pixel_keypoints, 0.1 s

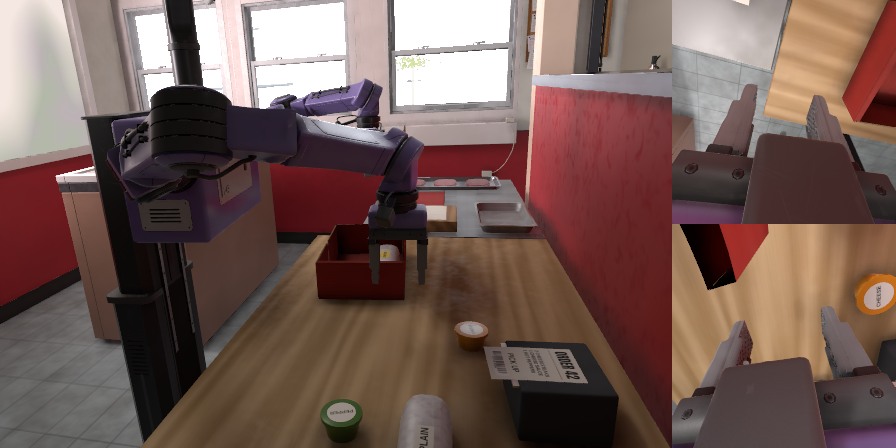R 109 89 815, 5 96 29, 99 0 -16, 68. L 98 -154 1343, 6 96 29, -15 29 -95, 50. Base. Camera 1264, -6 -96 -29

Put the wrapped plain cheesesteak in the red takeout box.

R559475500535573500585574500 L530356500531422500533415500 B500500500
